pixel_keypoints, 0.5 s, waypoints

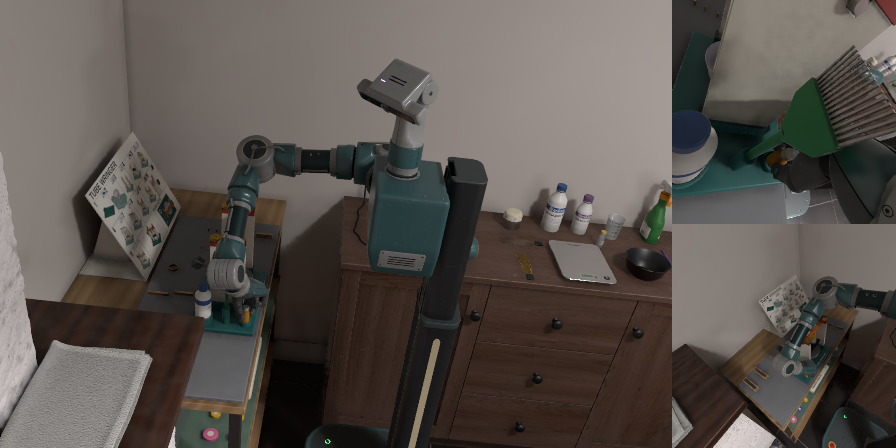R -235 229 1740, -11 84 54, 50 -42 76, 13, tips 15 32 124, 24 60 126, 6 60 125, -10 43 55, -22 42 51. Base. Camera 1194, 10 -85 -52

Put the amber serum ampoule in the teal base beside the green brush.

R411575500403638497415623504t500490500i500509500m500509500r500498504l500499503 B500500500
